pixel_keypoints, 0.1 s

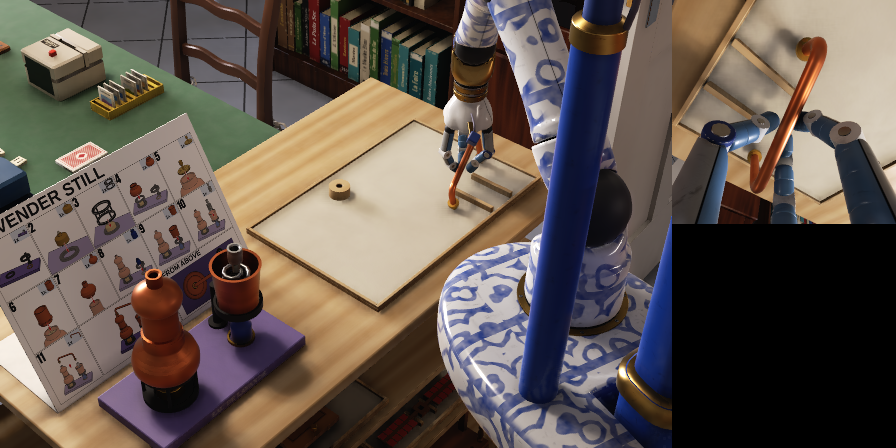R 236 -113 1970, 0 78 63, -87 -31 39, 11, tips 0 -14 147, 12 7 147, -11 7 147. Base. Camera 1221, 0 -78 -63

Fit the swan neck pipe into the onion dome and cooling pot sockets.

R631326500634411500617403501t500500500i500500500m500500500 B500500500
